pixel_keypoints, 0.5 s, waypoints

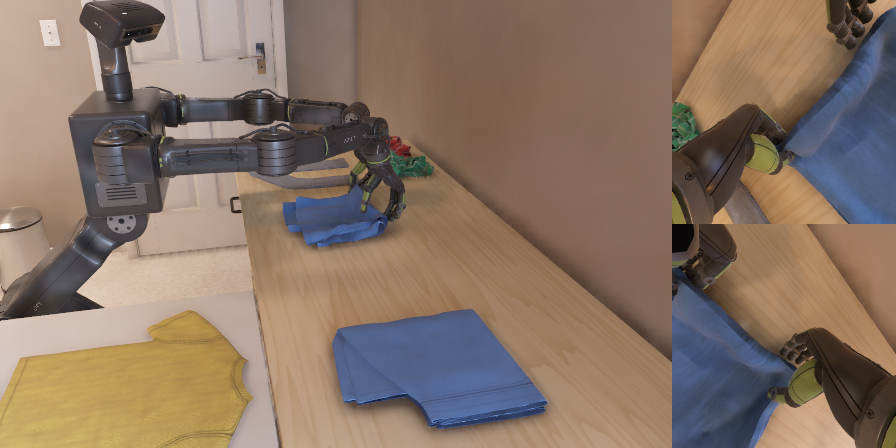R 105 -34 1504, -34 91 25, 86 19 48, 56, tips 15 11 125, 21 82 126, 3 82 126, -14 82 123, -29 83 111. L 60 -92 1677, -45 81 38, -89 -41 -19, 3, tips 14 -32 124, 22 -49 125, 4 -50 127, -13 -48 122, -28 -49 109. Base. Camera 1423, -2 -91 -41

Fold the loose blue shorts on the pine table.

R552389471526454480555459477t500497499i500503500m501503499r502503498l502504498 L539399500517450500522453499t506462482i496522489m501514492r500501500l501500500 B500500500
